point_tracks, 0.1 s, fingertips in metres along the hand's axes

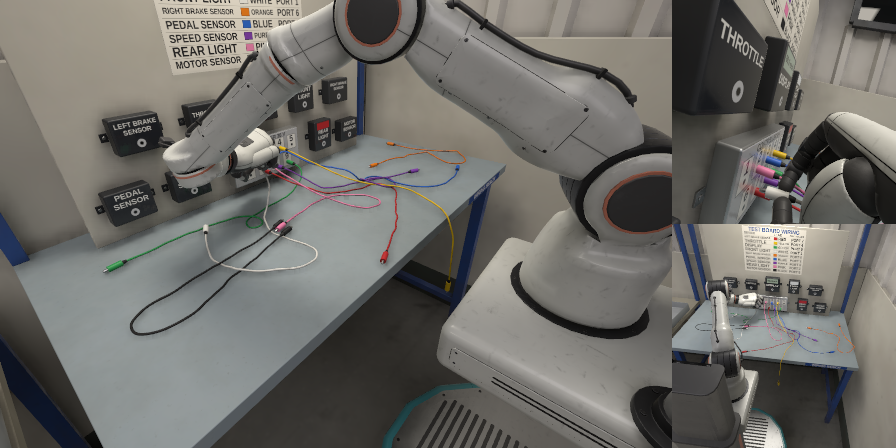R -221 -156 897, -3 31 95, 53 -80 28, 0, tips 24 50 154, 26 77 157, 9 64 88, -14 62 79, -31 60 72. Base. Camera 422, -2 -86 -52
0: (244.1, 142.3, 0.783)
1: (252.0, 168.7, 0.895)
2: (256.4, 163.3, 0.900)
3 thumb: (0.024, 0.050, 0.154)
4 index: (0.026, 0.077, 0.157)
5 middle: (0.009, 0.064, 0.088)
6 ring: (-0.014, 0.062, 0.079)
7 little: (-0.031, 0.060, 0.072)
base: (0.000, 0.000, 0.000)

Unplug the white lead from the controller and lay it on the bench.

0: (244.9, 142.9, 0.777)
1: (252.8, 169.4, 0.888)
2: (257.2, 163.9, 0.894)
3 thumb: (0.026, 0.059, 0.150)
4 index: (0.028, 0.067, 0.151)
6 ring: (-0.015, 0.062, 0.078)
7 little: (-0.031, 0.059, 0.072)
